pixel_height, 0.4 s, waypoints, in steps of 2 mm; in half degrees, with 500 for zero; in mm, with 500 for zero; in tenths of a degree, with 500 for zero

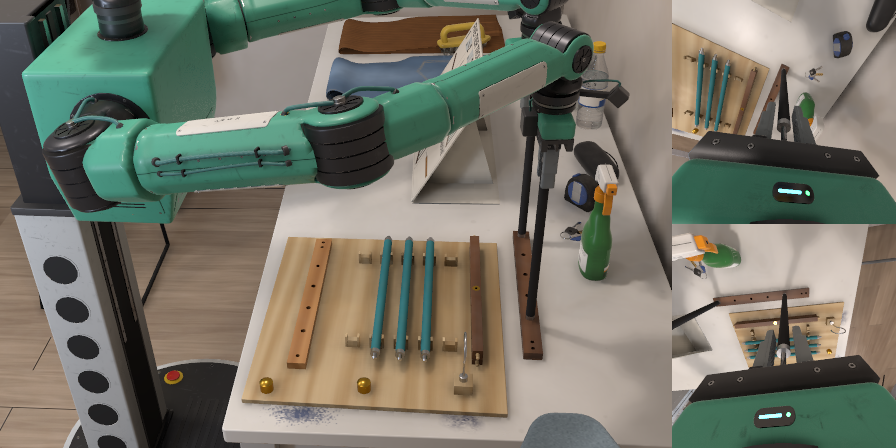R 297 692 1121, 0 100 1, -5 1 -100, 25. L 328 691 1371, 1 100 0, 99 0 13, 25. Base. Camera 1757, -3 57 82, 100 5 0

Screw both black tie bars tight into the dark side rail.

R545173532500585500475 L534102533500585500475 B500500500
